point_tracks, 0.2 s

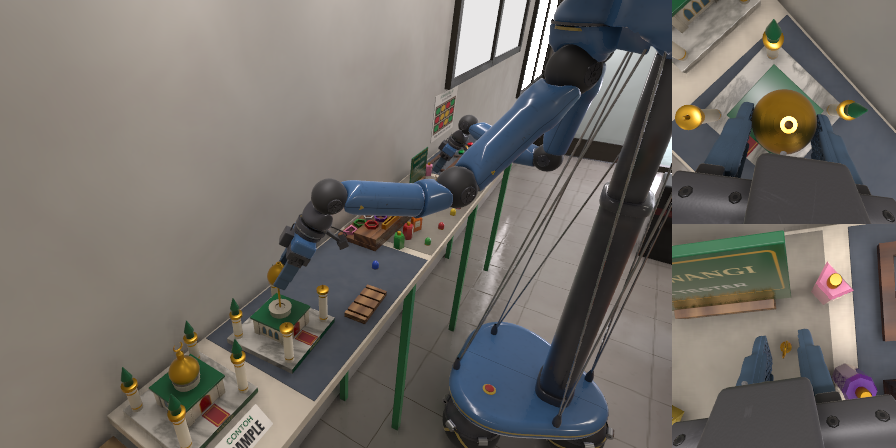R 432 -238 1773, -37 67 65, 49 -45 75, 27. L -123 115 957, -49 77 41, -6 -50 86, 56. Base. Camera 754, -1 -86 -50
0: (452.6, 144.5, 1.695)
1: (435.2, 168.7, 1.755)
2: (438.6, 164.8, 1.790)
10: (305.4, 233.6, 0.908)
11: (282.1, 263.7, 0.990)
12: (280.4, 283.8, 0.924)
base: (0.000, 0.000, 0.000)

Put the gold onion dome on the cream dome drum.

0: (451.6, 144.6, 1.690)
1: (434.7, 168.6, 1.757)
2: (439.7, 165.1, 1.788)
10: (303.4, 234.8, 0.905)
11: (279.8, 266.2, 0.982)
12: (278.3, 283.9, 0.925)
